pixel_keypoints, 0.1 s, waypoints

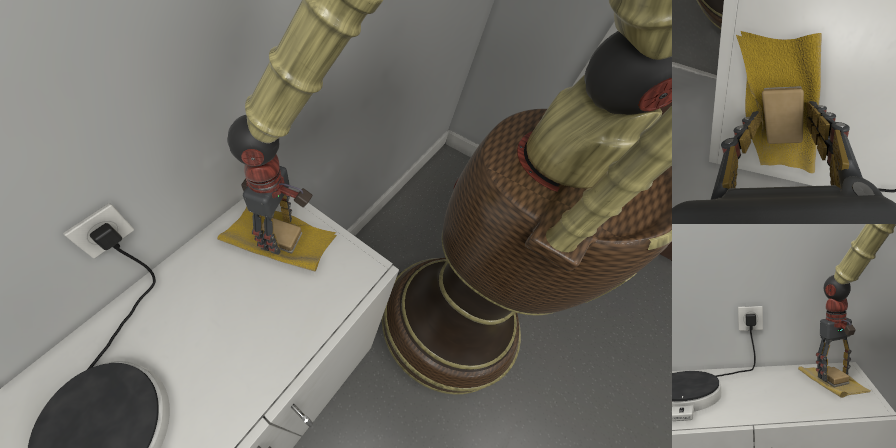R -132 14 790, 0 55 84, -36 78 -51, 75. Camera 703, 0 -55 -84

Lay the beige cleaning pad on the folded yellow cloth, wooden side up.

R432451475450477479431526478
